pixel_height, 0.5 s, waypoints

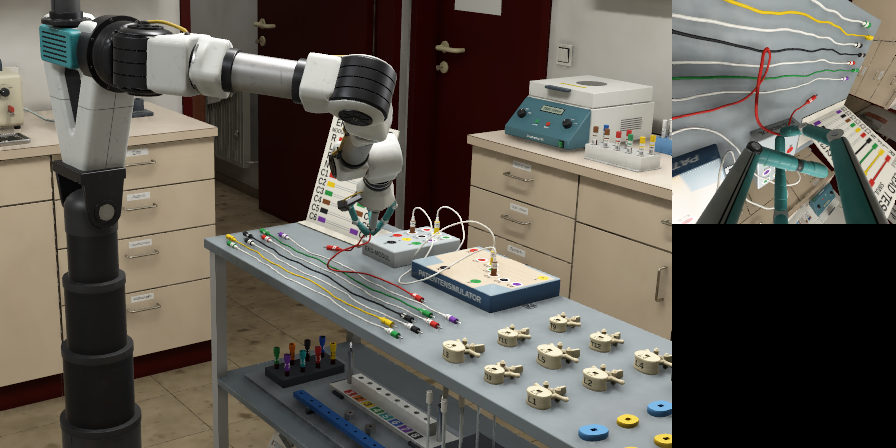R 84 672 2215, -4 74 67, -5 -67 74, 32, tips 0 53 154, 5 -3 195, -7 -3 195. Base. Camera 763, 0 28 96, 100 -2 0

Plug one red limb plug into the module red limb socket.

R371247055500500500507t500500500i484498493m517498493 B500500500
